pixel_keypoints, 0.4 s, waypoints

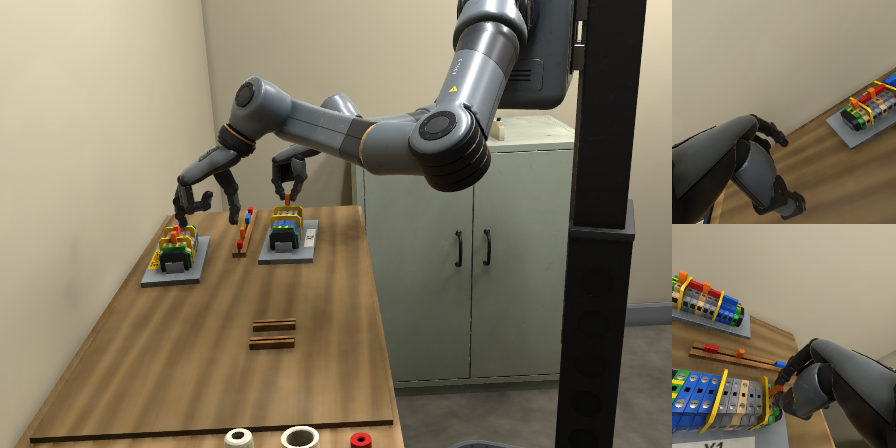R -105 -67 1553, -6 93 37, -88 -23 42, 0, tips 17 36 123, 24 57 124, 6 45 64, -14 42 56. L -220 -9 1194, 4 94 33, 99 -8 13, 46, tips 16 -3 123, 27 -89 125, 6 -44 74, -13 -40 66. Base. Camera 546, -5 -94 -33

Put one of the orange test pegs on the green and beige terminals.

R454378502456457501448454500t503510497i499490496m500500500r500499501 L364389500392489500350494500t500500500i500500500m500500500r500500500
